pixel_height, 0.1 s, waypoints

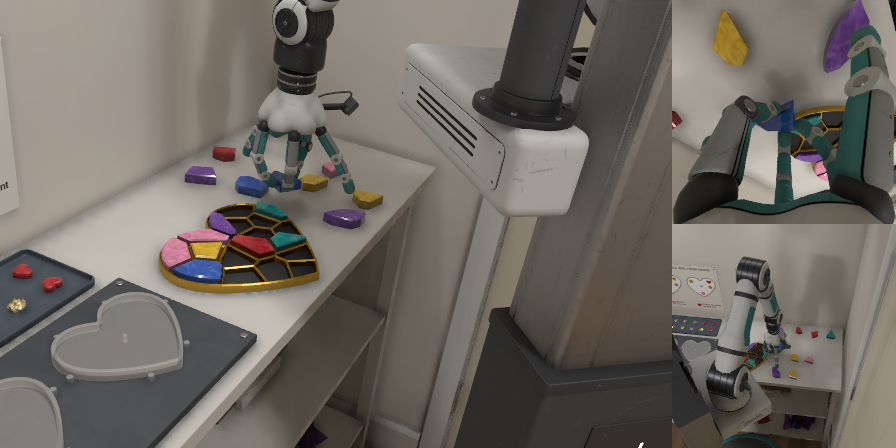R -21 476 999, -1 100 1, -48 0 -88, 28, tips 0 -19 147, 99 -32 140, 13 18 146, -14 19 148, -98 -32 140. Base. Camera 535, 6 48 87, 99 -12 0

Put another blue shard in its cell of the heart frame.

R292198058504432499485t500506497i496501502m497496498r504493497l505502502 B500500500
